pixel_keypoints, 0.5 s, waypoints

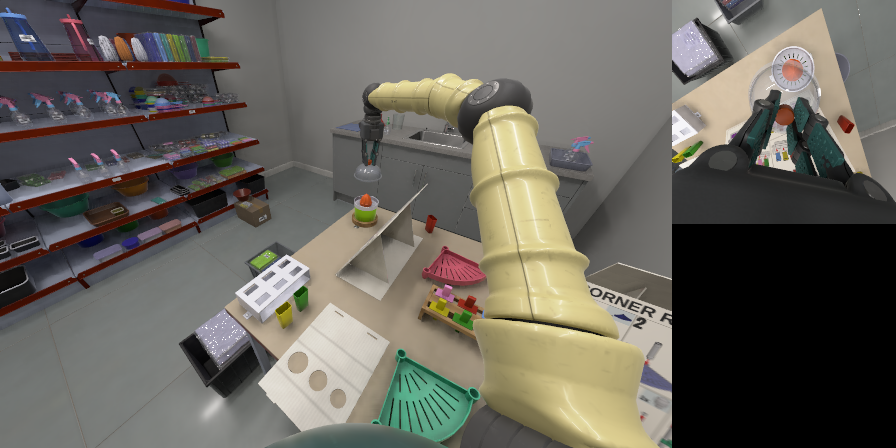R 139 -268 938, 0 82 58, 99 -8 12, 20. Base. Camera 657, 0 -81 -58

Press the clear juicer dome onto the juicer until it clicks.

R534391593528429589532430586 B500500500
